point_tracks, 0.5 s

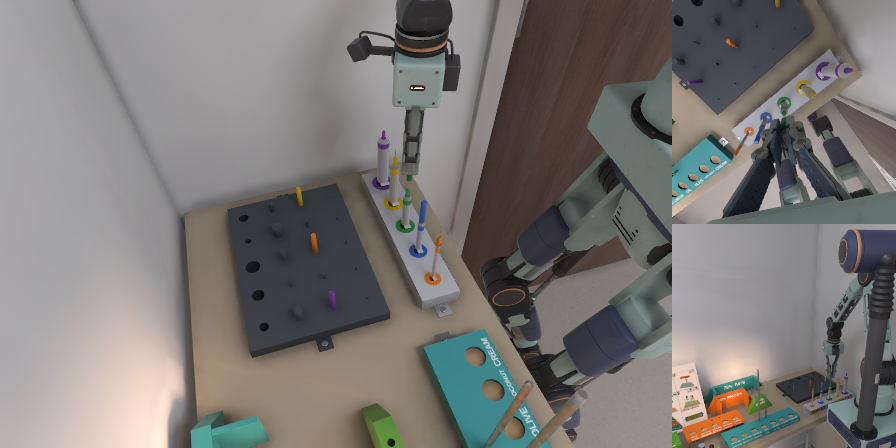R 115 -99 679, 6 66 75, 15 -74 65, 8. Base. Camera 608, -6 -66 -75
0: (415.6, 89.1, 0.589)
1: (409.3, 164.5, 0.670)
2: (410.0, 152.8, 0.688)
base: (0.000, 0.000, 0.000)

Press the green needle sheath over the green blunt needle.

0: (413.3, 109.2, 0.613)
1: (409.7, 177.9, 0.695)
2: (406.3, 169.7, 0.709)
